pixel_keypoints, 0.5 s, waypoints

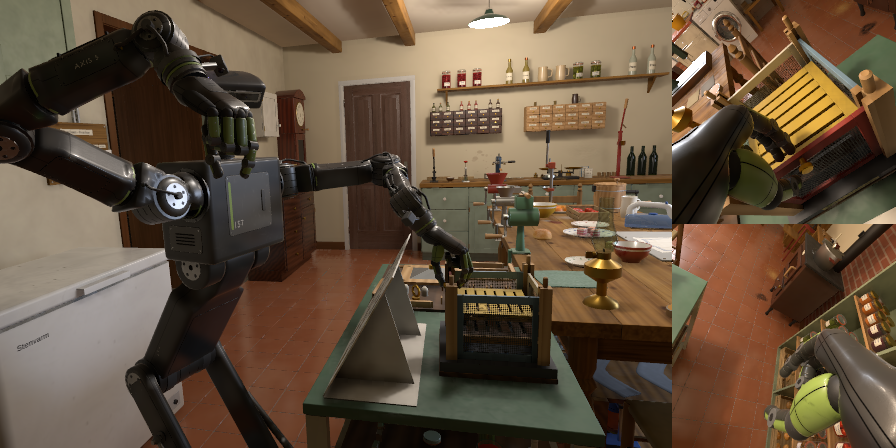R -157 -82 674, 4 98 17, 87 5 -49, 22, tips 15 21 124, 15 72 125, 6 43 74, -10 40 66, -21 39 60. L 281 140 1101, 6 99 15, -96 1 29, 23, tips 15 -28 125, 23 -66 126, 6 -66 125, -10 -40 64, -22 -39 58. Base. Camera 514, -4 -98 -17

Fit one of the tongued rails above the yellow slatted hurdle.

R388293500386417498405417502t500500500i500500500m500500500r500500500l500500500 L612500497603572498624572496t500503500i500496500m500496500r500500501l500500502 B500500500
